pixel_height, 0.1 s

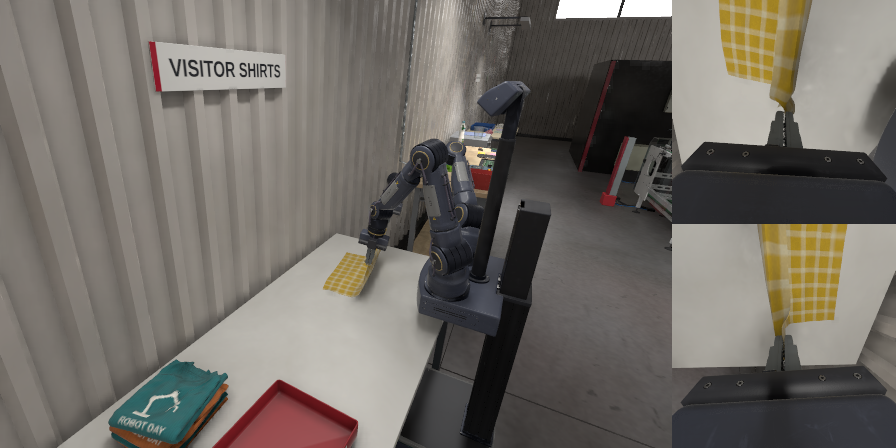R 266 675 1610, -13 99 4, -95 -13 30, 2. L 160 695 1280, -13 99 4, 95 14 -29, 2. Base. Camera 889, 2 39 92, 100 -4 0

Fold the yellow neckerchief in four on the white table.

R387227200500500499499 L372264179499500498498
